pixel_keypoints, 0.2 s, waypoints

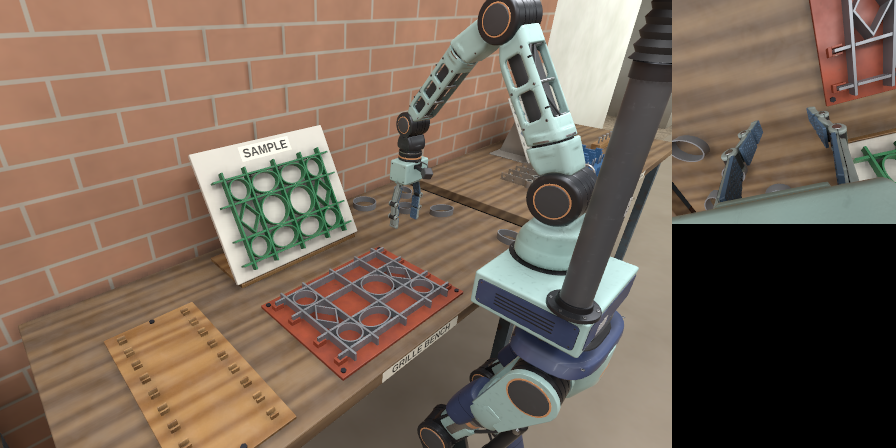R 204 -21 1237, 0 88 47, -75 31 -58, 80. Base. Camera 650, 0 -88 -48

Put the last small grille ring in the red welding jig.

R571420547578467544557481546 B500500500
